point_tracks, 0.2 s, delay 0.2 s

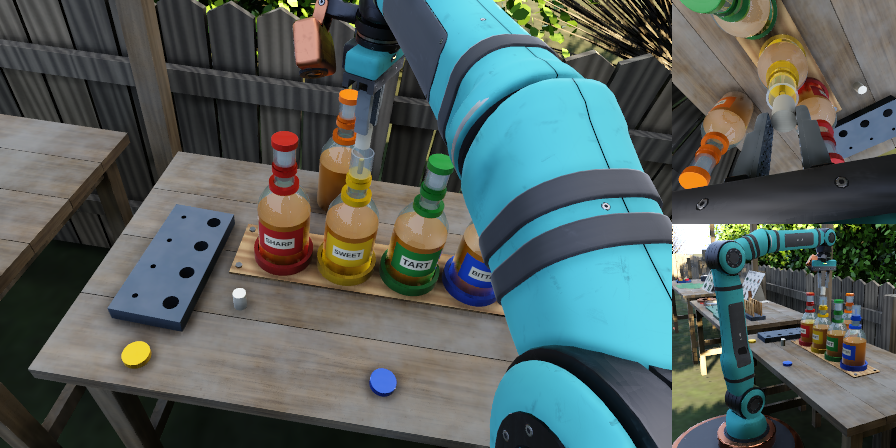R 47 -158 677, -9 72 69, -46 58 -67, 23. Camera 691, 9 -72 -69
0: (377.9, 42.3, 0.594)
1: (371.3, 114.5, 0.691)
2: (359.6, 126.5, 0.662)

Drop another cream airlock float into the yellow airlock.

0: (378.8, 44.5, 0.596)
1: (371.9, 116.7, 0.692)
2: (361.4, 127.6, 0.666)
